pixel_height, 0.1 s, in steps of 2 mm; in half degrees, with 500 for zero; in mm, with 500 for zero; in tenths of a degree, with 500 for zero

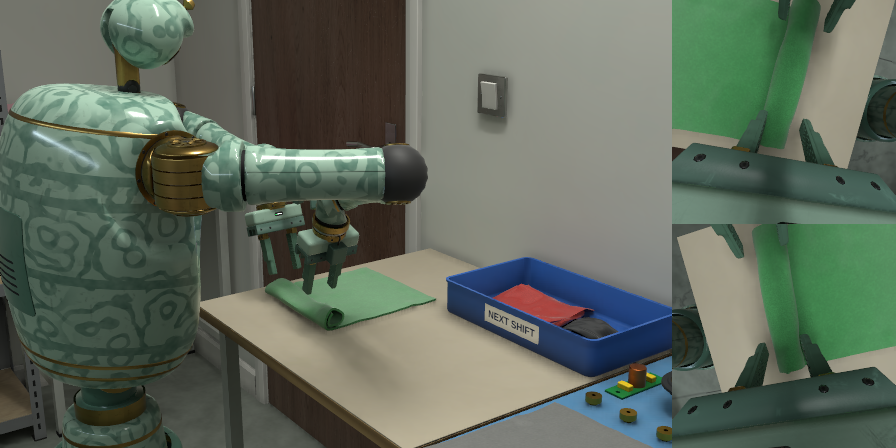R -43 614 1679, -17 95 27, 84 -1 54, 46. L -118 615 1793, 19 95 -26, -84 2 -54, 46. Base. Camera 1491, -1 28 96, 100 2 0

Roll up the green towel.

R311284439508500489500 L276267438506500488500 B500500500
